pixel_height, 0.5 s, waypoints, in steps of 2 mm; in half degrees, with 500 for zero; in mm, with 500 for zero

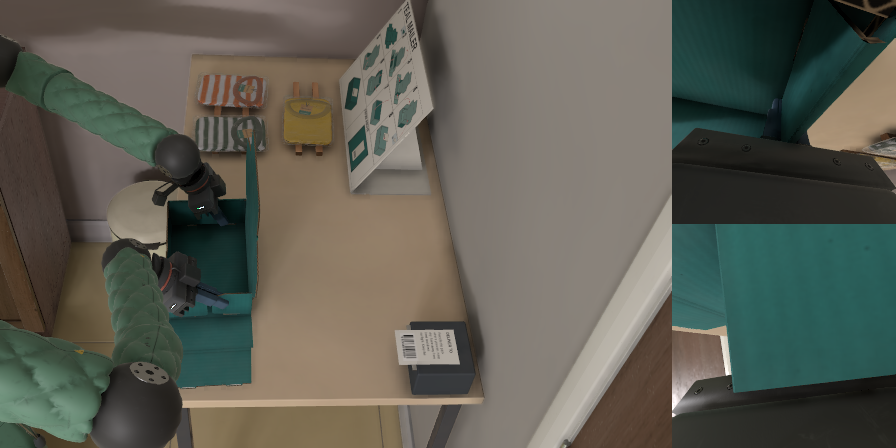R -121 1267 924, 80 60 8, -9 -1 100, 2. L -142 1289 1164, 40 92 8, -13 -3 99, 8. Camera 2097, 6 74 67, 100 -8 0

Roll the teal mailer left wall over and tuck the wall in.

R220302412499500500498 L221218401494500516497
